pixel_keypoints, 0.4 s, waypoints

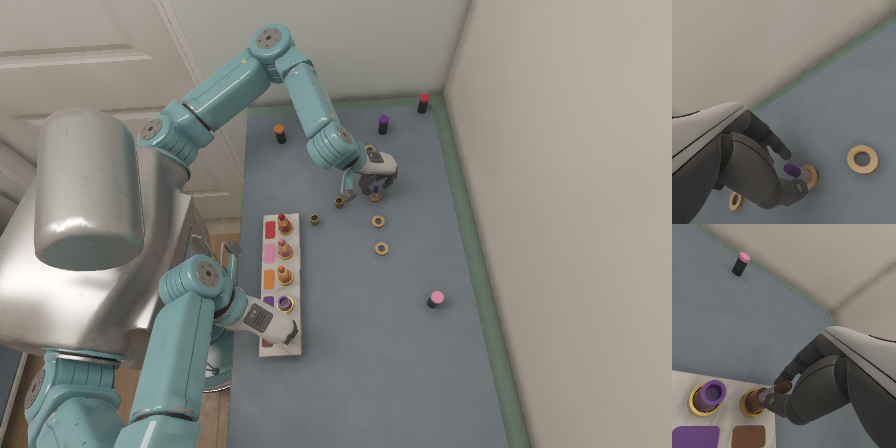R -104 200 693, 3 43 90, 89 40 -22, 2, tips 17 35 124, 16 59 125, 6 45 63. L 97 -86 866, 3 43 90, -92 36 -15, 17, tips 15 -24 124, 15 -68 126, 6 -43 74. Base. Camera 799, -3 -44 -90

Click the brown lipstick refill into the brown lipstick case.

R432637504440653503448659504t502514495i502487495m500500500 L544404514534452513545445511t500493499i500507498m500500499 B500500500
